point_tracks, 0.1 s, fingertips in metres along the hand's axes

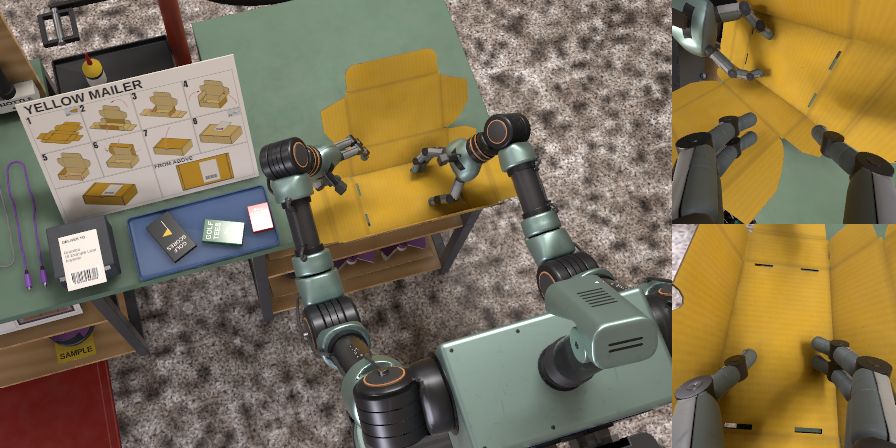R 196 -87 1867, -60 41 68, -37 -90 22, 60, tips 0 -39 145, 12 38 147, -12 38 147. L 23 -119 1776, 50 -1 87, -64 68 37, 60, tips 0 39 145, 12 -37 146, -12 -38 147. Base. Camera 2583, 4 -34 -94
0: (465.3, 156.8, 1.785)
1: (433.4, 199.4, 1.858)
2: (418.8, 166.2, 1.876)
3 thumb: (0.000, -0.039, 0.145)
4 index: (0.012, 0.038, 0.147)
5 middle: (-0.012, 0.038, 0.147)
10: (316.2, 161.6, 1.672)
11: (334.0, 178.3, 1.791)
12: (359.1, 151.0, 1.761)
13 thumb: (0.000, 0.039, 0.145)
14 index: (0.012, -0.037, 0.146)
15 middle: (-0.012, -0.038, 0.147)
base: (0.000, 0.000, 0.000)

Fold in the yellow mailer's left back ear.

0: (464.6, 159.4, 1.795)
1: (432.5, 200.6, 1.869)
2: (418.7, 168.7, 1.886)
3 thumb: (0.000, -0.035, 0.146)
10: (310.5, 160.6, 1.670)
11: (324.8, 173.5, 1.793)
12: (354.7, 153.0, 1.759)
14 index: (0.012, -0.038, 0.146)
15 middle: (-0.012, -0.037, 0.147)
